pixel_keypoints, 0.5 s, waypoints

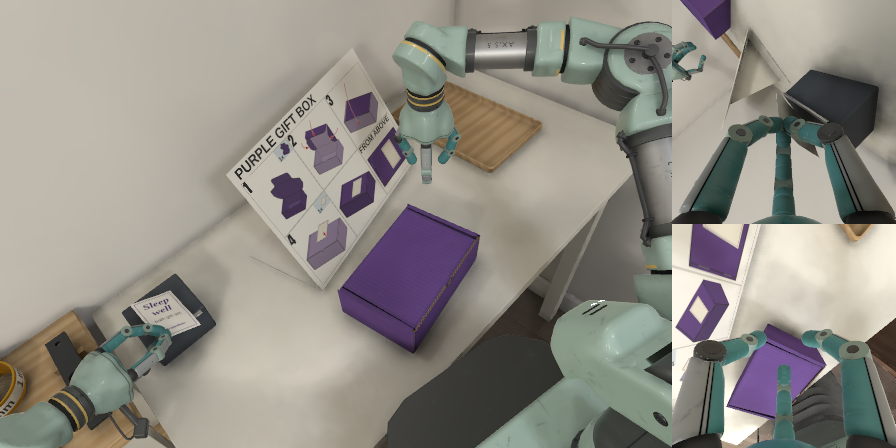R 171 -113 887, 17 59 79, 79 40 -47, 47, tips 0 -32 147, 27 16 147, -27 16 147. L -294 189 789, 47 -42 78, -18 81 55, 0, tips 0 7 146, 6 -5 146, -6 -4 146. Base. Camera 798, -13 -63 -76

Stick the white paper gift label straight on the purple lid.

R588336501573399502607419499t500500500i500500500m500500500 L371606521425563512426549511t500490494i488509491m513507492 B500500500
